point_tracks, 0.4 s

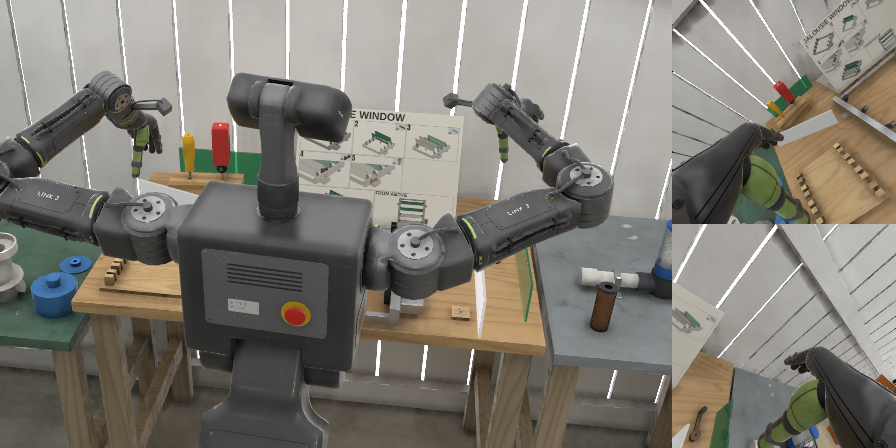R 384 -186 1814, 25 64 73, 45 -74 50, 96, tips 15 -12 123, 21 106 124, 4 106 125, -13 107 122, -28 104 102. L -406 -137 1798, -3 86 52, -19 50 -84, 96, tips 15 12 123, 21 -106 124, 4 -106 125, -13 -107 122, -28 -104 102. Base. Camera 1134, 3 -85 -52
0: (507.5, 95.1, 1.727)
1: (503.5, 155.7, 1.785)
2: (521.9, 118.8, 1.843)
3: (0.015, -0.012, 0.123)
4: (0.021, 0.106, 0.124)
5: (0.004, 0.106, 0.125)
6: (-0.013, 0.107, 0.122)
7: (-0.028, 0.104, 0.102)
10: (140.6, 107.2, 1.736)
11: (134.9, 171.3, 1.749)
12: (155.4, 147.5, 1.847)
13: (0.015, 0.012, 0.123)
14: (0.021, -0.106, 0.124)
15: (0.004, -0.106, 0.125)
16: (-0.013, -0.107, 0.122)
17: (-0.028, -0.104, 0.102)
base: (0.000, 0.000, 0.000)

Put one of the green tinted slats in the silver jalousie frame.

0: (530.8, 116.3, 1.712)
1: (509.0, 177.0, 1.754)
2: (543.0, 155.1, 1.813)
10: (140.6, 107.0, 1.736)
11: (134.9, 171.1, 1.749)
12: (155.4, 147.4, 1.847)
